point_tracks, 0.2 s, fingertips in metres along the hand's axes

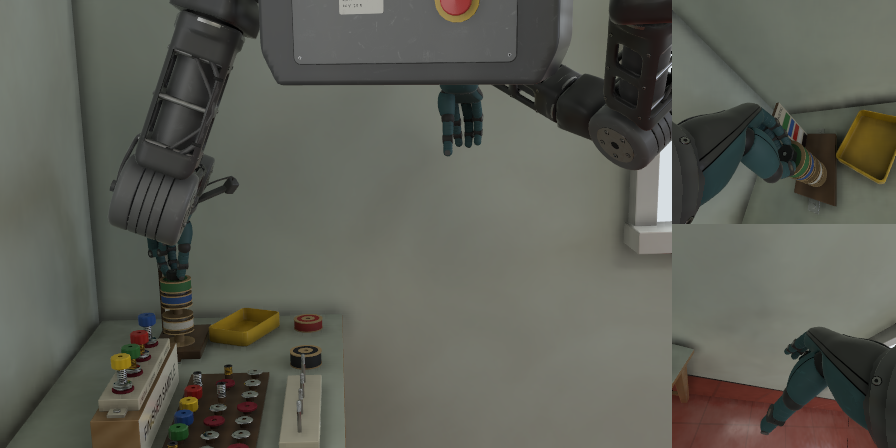R 208 -138 1640, 3 98 21, 33 -21 92, 96, tips 15 -12 123, 21 106 124, 4 106 125, -13 107 122. L -289 83 1701, 3 98 20, 59 15 -80, 23, tips 16 -29 123, 23 -67 125, 6 -68 125, -10 -40 64. Base. Camera 591, -3 -98 -21
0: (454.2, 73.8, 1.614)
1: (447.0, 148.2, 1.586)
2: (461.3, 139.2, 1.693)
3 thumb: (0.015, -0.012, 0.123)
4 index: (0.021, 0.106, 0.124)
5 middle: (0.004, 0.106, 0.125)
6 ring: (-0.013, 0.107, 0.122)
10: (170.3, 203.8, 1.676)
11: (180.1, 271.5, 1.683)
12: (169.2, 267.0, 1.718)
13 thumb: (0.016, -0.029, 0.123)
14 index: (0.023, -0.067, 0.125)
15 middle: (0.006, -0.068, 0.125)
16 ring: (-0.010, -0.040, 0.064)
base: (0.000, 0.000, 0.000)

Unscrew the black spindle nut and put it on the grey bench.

0: (454.2, 73.7, 1.614)
1: (447.0, 148.0, 1.587)
2: (461.2, 139.0, 1.693)
10: (169.7, 203.7, 1.677)
11: (177.6, 270.5, 1.691)
12: (170.5, 267.7, 1.712)
13 thumb: (0.020, -0.066, 0.105)
14 index: (0.021, -0.046, 0.117)
15 middle: (0.005, -0.047, 0.116)
16 ring: (-0.010, -0.040, 0.061)
